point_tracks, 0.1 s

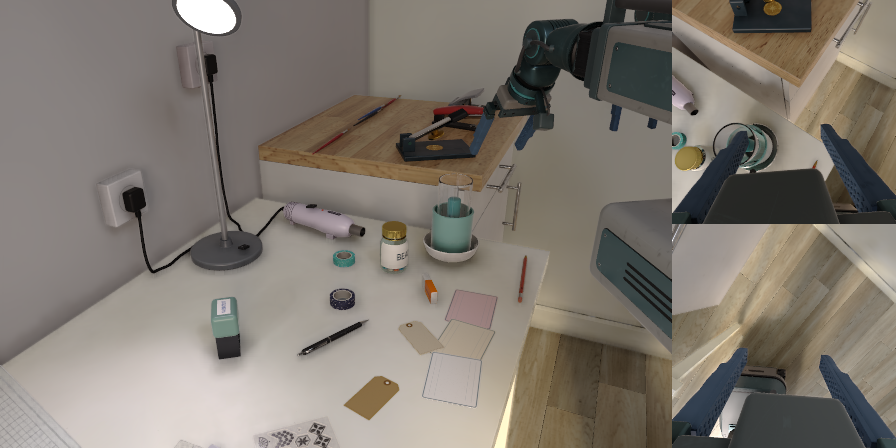R 674 -226 1237, 3 90 44, 99 -8 8, 80. L 302 -147 1017, -9 53 85, 98 -11 17, 80. Camera 556, -3 -90 -44
0: (643.9, 69.1, 1.185)
1: (611.4, 124.6, 1.233)
2: (653.3, 121.9, 1.242)
10: (521.1, 97.9, 0.915)
11: (521.7, 141.9, 1.025)
12: (471.8, 146.7, 1.008)

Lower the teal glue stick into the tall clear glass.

0: (643.9, 69.2, 1.184)
1: (611.3, 124.6, 1.233)
2: (653.2, 121.9, 1.242)
10: (525.3, 96.1, 0.911)
11: (525.1, 138.6, 1.023)
12: (474.9, 143.0, 1.007)
